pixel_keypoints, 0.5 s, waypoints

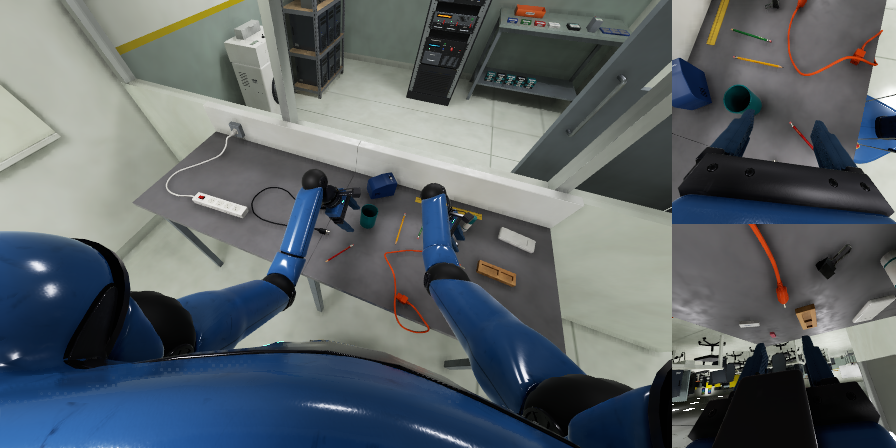R 443 70 821, 55 75 37, 61 -66 44, 51. L 59 -22 806, 54 45 72, -27 90 -35, 80. Base. Camera 869, 0 -55 -83

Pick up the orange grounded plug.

R601504562609548560616529558 L497479563
